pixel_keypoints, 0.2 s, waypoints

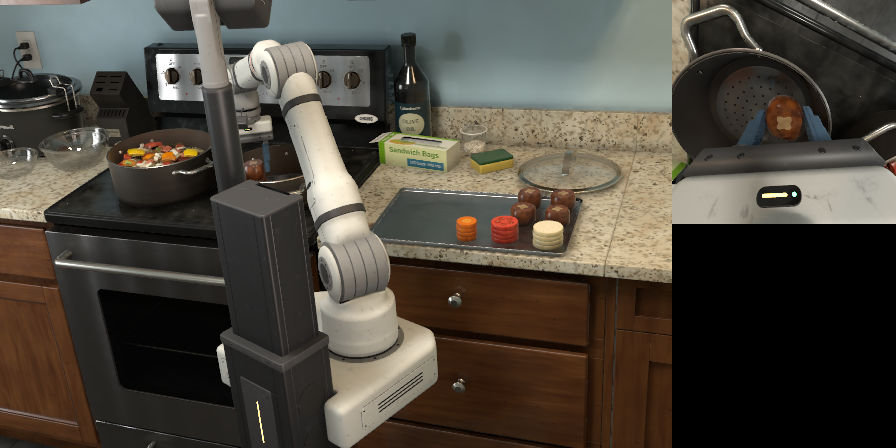R -197 -135 2226, 10 90 42, -99 13 -4, 52. Base. Camera 923, -10 -90 -43

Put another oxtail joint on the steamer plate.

R413367507433433507407438507 B500500500
